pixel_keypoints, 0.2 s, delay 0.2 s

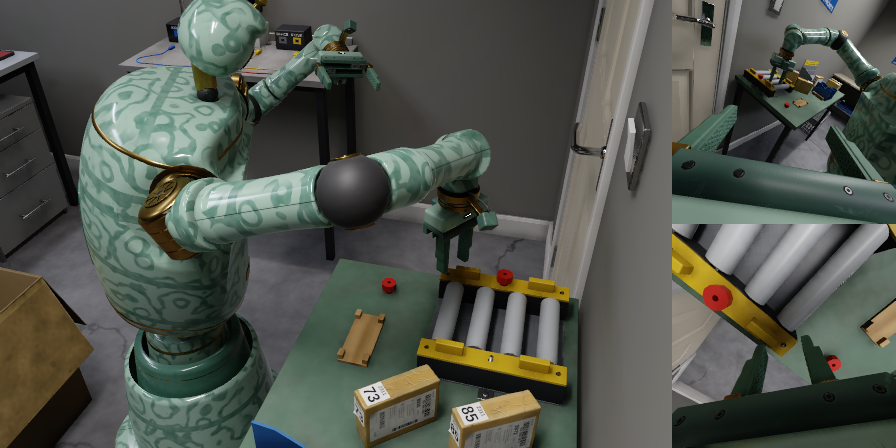R 209 64 1080, 5 83 56, -80 37 -48, 42. L 39 -327 1409, 28 66 -70, -94 6 -32, 110. Base. Camera 760, -4 -83 -56

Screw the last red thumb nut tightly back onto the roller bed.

R575468521572536529574567510 L501254500 B500500500
